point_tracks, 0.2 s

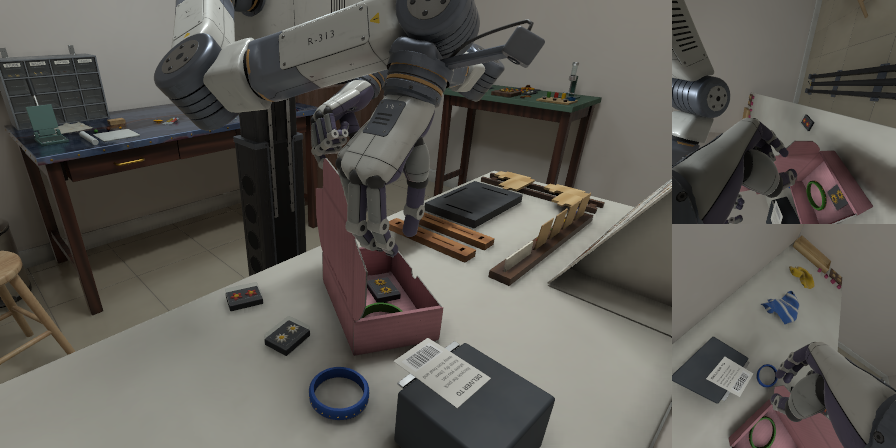R 65 10 458, 17 85 49, -76 43 -49, 23, tips 15 28 124, 23 65 126, 6 66 125, -10 40 66, -21 39 59. L 6 -96 720, 13 99 -5, 96 -12 23, 11, tips 15 -29 124, 15 -65 125, 6 -44 74, -10 -40 66, -22 -39 60. Camera 1224, 0 -90 -44
0: (383.2, 123.4, 0.399)
1: (409.5, 223.7, 0.469)
2: (382.1, 241.4, 0.448)
3: (0.015, 0.028, 0.124)
4: (0.023, 0.065, 0.126)
5: (0.006, 0.066, 0.125)
6: (-0.010, 0.040, 0.066)
7: (-0.021, 0.039, 0.059)
10: (328.9, 95.6, 0.726)
11: (347.3, 164.6, 0.724)
12: (329.7, 166.2, 0.716)
13: (0.015, -0.029, 0.124)
14: (0.015, -0.065, 0.125)
15: (0.006, -0.044, 0.074)
16: (-0.010, -0.040, 0.066)
17: (-0.022, -0.039, 0.060)

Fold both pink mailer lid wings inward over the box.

0: (358.5, 133.9, 0.414)
1: (389.4, 227.5, 0.486)
2: (360.4, 244.7, 0.468)
5: (0.006, 0.067, 0.125)
6: (-0.010, 0.040, 0.065)
10: (314.5, 97.4, 0.723)
11: (332.8, 166.7, 0.720)
12: (314.8, 168.3, 0.713)
13: (0.015, -0.028, 0.124)
15: (0.006, -0.043, 0.074)
16: (-0.010, -0.040, 0.065)
